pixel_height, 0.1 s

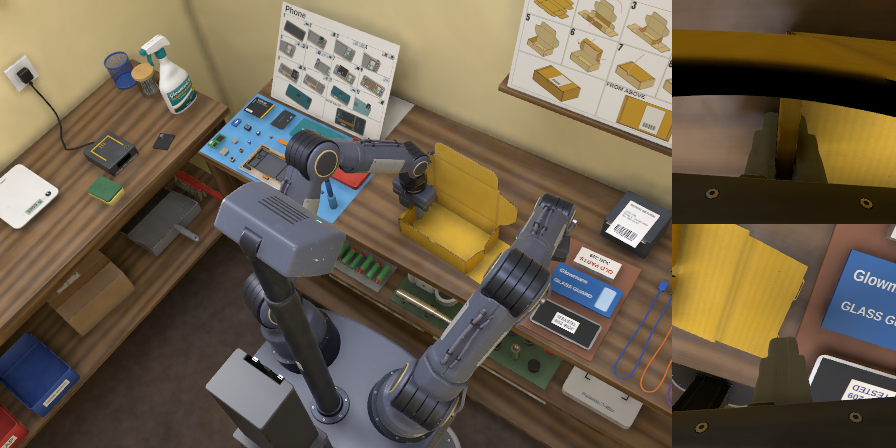R 250 1414 827, -8 100 5, 96 9 -25, 0. L -10 1492 1062, 1 100 1, 73 0 -68, 9. Base. Camera 1511, -12 81 57, 99 15 0

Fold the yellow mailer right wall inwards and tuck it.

R537272081501534503500 L416212015499500500491
